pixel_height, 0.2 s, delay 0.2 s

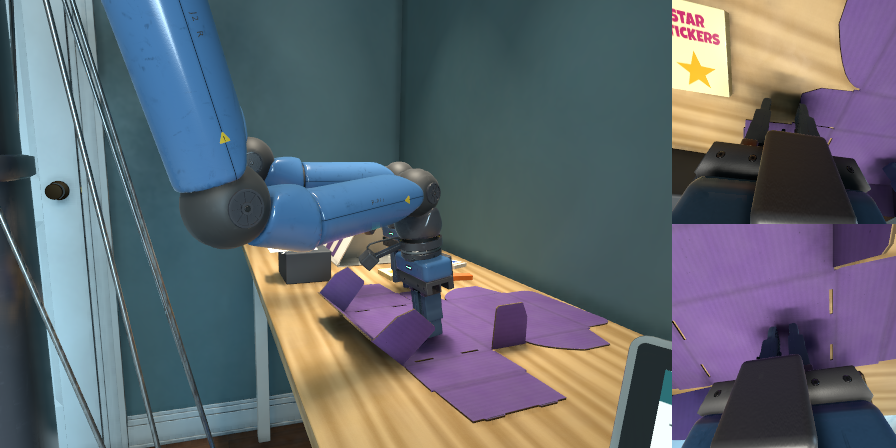R 153 286 714, 14 99 4, 35 -1 -94, 16. L 152 284 985, 8 100 1, 36 -2 -93, 37. Base. Camera 309, 0 16 99, 100 0 0

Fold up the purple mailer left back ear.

R428331013500500500544 L403278025500500500463 B500500500
